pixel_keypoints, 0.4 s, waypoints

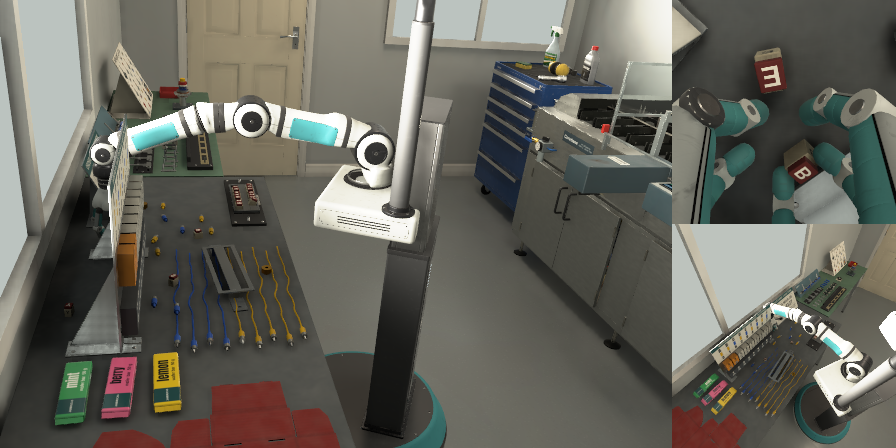R -633 28 1842, -3 90 43, 10 43 -90, 48, tips 0 -32 147, 30 -10 146, 19 25 147, -19 26 146, -30 -10 146. Base. Camera 883, 8 -90 -42

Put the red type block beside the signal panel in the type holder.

R275446495282496493277510497t500499500i500500500m499501500r502499500l500501500 B500500500
